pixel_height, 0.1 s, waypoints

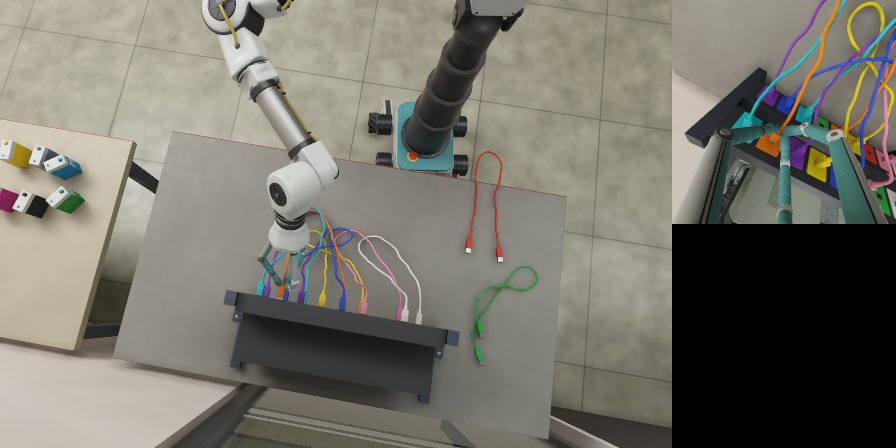R -119 1041 69, -12 82 -56, 98 1 -19, 4, tips 0 -15 201, 5 1 198, -4 4 197. Base. Camera 1218, 0 98 20, 100 0 0

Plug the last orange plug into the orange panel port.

R285283178499498500496t500500499i500501500m499498500 B500500500
